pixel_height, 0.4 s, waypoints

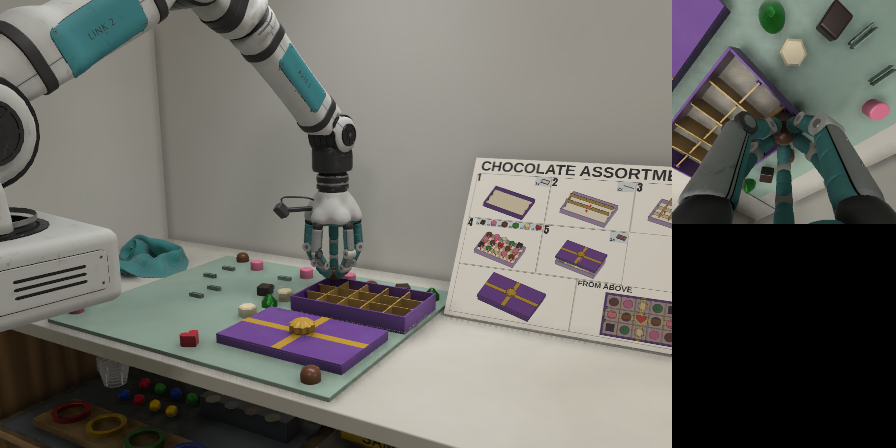R -9 337 1152, 0 100 0, 59 0 80, 21, tips 0 -18 146, 18 -6 147, 11 15 146, -11 15 147, -18 -6 147. Base. Camera 401, 0 21 98, 100 1 0

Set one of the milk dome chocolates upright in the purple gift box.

R333270058500500500485t500507496i489504494m494492495r507490494l511504494 B500500500
